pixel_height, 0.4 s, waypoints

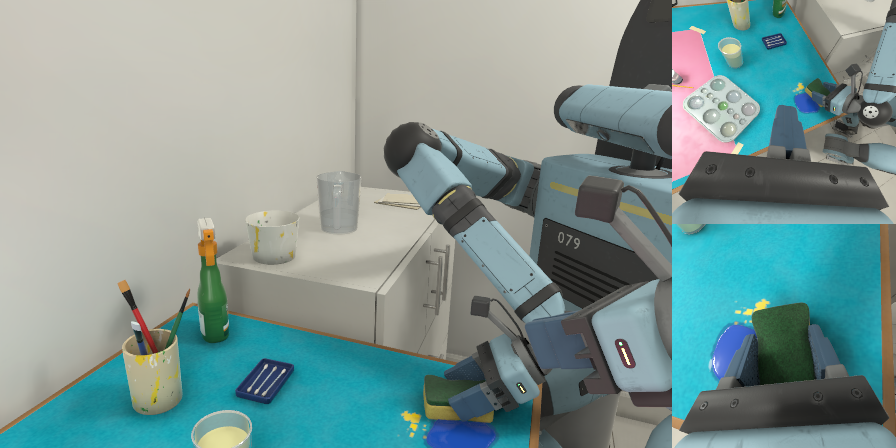R 181 465 614, -82 57 9, 11 0 99, 55. L 176 222 358, -51 53 68, 80 0 60, 0. Camera 491, 0 31 95, 100 0 0

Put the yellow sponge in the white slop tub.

R459398024500501500497 L548342268
